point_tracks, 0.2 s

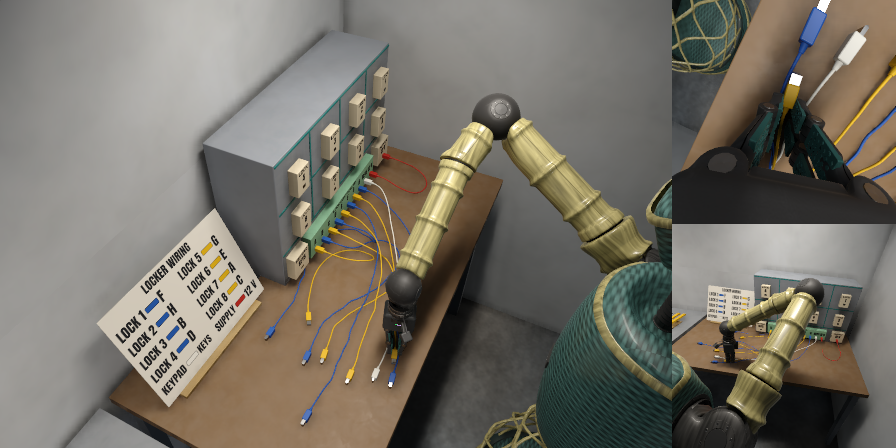R 161 322 1433, -1 74 67, -99 -11 12, 14. Base. Camera 1265, 0 -71 -71
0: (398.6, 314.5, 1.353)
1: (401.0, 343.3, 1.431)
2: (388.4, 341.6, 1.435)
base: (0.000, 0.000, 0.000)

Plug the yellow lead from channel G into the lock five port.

0: (398.5, 314.7, 1.354)
1: (398.4, 343.1, 1.433)
2: (390.9, 342.1, 1.435)
